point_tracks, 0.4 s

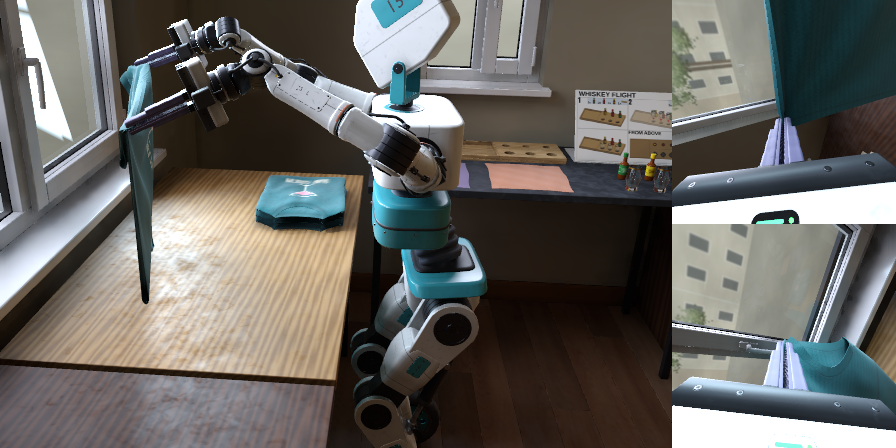R -520 -425 1860, -93 28 22, 35 82 46, 4. L -380 -184 1306, -90 43 -9, 35 82 45, 3. Base. Camera 1651, 2 -92 -39
0: (180.0, 48.8, 1.833)
1: (138.0, 59.6, 1.855)
2: (142.3, 67.8, 1.866)
10: (191.0, 98.0, 1.316)
11: (135.3, 130.2, 1.311)
12: (129.2, 119.1, 1.301)
base: (0.000, 0.000, 0.000)

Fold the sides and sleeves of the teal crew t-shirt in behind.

0: (174.8, 50.7, 1.800)
1: (131.5, 62.6, 1.816)
2: (135.7, 70.4, 1.827)
10: (201.6, 101.9, 1.292)
11: (144.7, 134.9, 1.280)
12: (139.1, 124.3, 1.270)
base: (0.000, 0.000, -0.049)
